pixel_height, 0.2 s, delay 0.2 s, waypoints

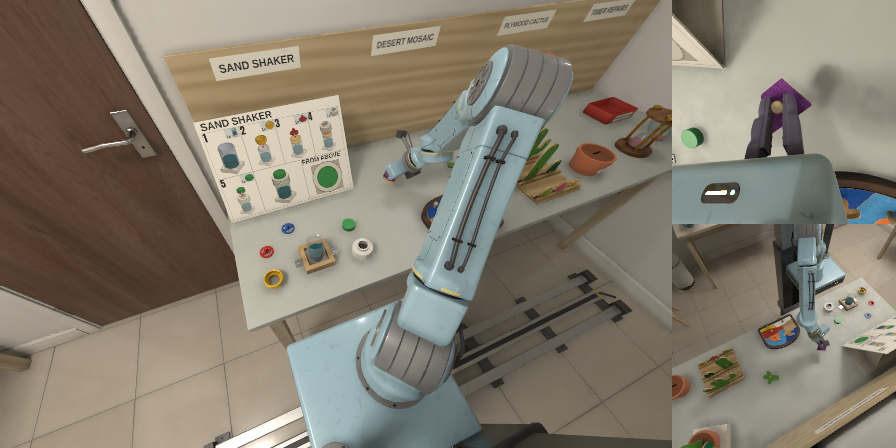R 190 574 660, -40 81 43, 80 7 60, 12. Base. Camera 649, 0 79 61, 100 0 0

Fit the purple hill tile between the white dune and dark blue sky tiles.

R395173077495517499498 B500500500
